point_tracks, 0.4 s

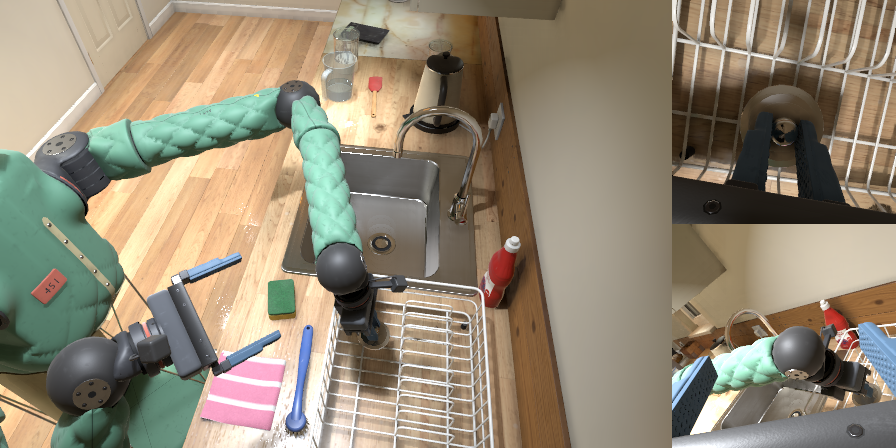R -116 102 608, 84 -37 40, 49 84 -23, 110. L 76 214 905, 32 66 68, -20 75 -63, 19. Camera 1130, -1 -65 -76
0: (163.5, 339.0, 0.559)
1: (230.1, 256.5, 0.623)
2: (271.9, 340.2, 0.592)
10: (355.2, 295.7, 0.824)
11: (370.7, 336.7, 0.893)
12: (373.5, 319.5, 0.918)

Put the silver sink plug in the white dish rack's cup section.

0: (162.6, 338.9, 0.559)
1: (229.2, 256.4, 0.623)
2: (271.1, 340.1, 0.592)
10: (354.7, 300.8, 0.835)
11: (370.9, 336.7, 0.909)
12: (372.4, 328.0, 0.922)
